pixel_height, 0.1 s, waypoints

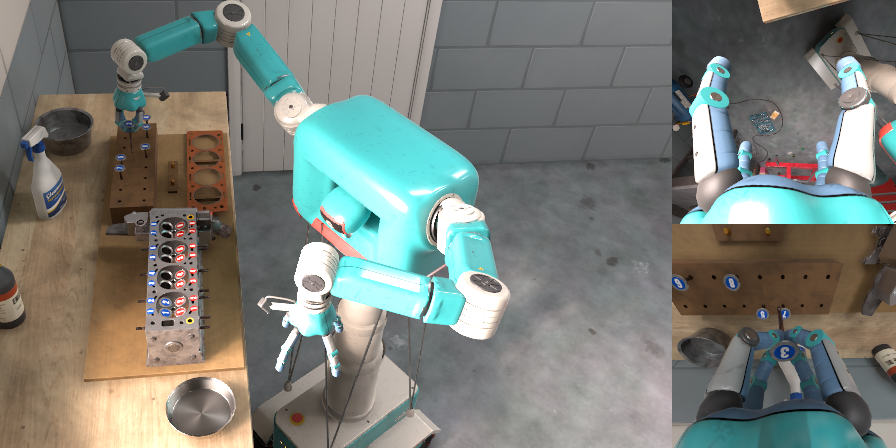R -459 1195 1627, -9 100 -3, -59 -8 -80, 1, tips 0 -7 121, 6 0 121, 0 7 121, -8 0 121. L 38 1129 879, 0 100 0, -66 0 75, 126, tips 0 73 123, 73 0 123, 0 -73 123, -73 0 123. Base. Camera 1441, 5 68 73, 100 -8 0

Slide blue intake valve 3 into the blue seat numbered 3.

R143158250499500500499t500512492i482500487m500482488r519500487 L310345311500500500500 B501500500
